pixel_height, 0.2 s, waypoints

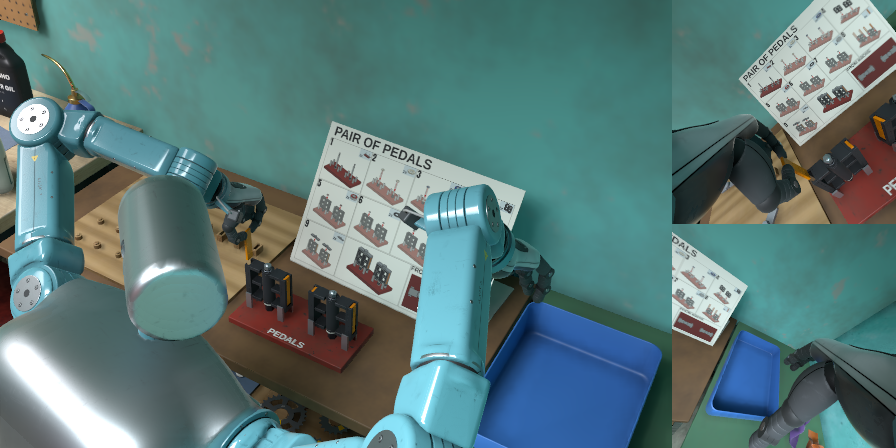R 220 706 757, 0 100 0, 83 0 56, 96, tips 15 -12 123, 21 106 124, 4 106 125. L -152 894 1140, 2 100 3, -52 3 -85, 4, tips 18 -32 107, 18 -59 108, 6 -44 64. Base. Camera 1067, 1 60 80, 100 -1 0

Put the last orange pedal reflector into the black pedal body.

R499306361t500500500 L247238168500500500496t500497498i501504498m500500501
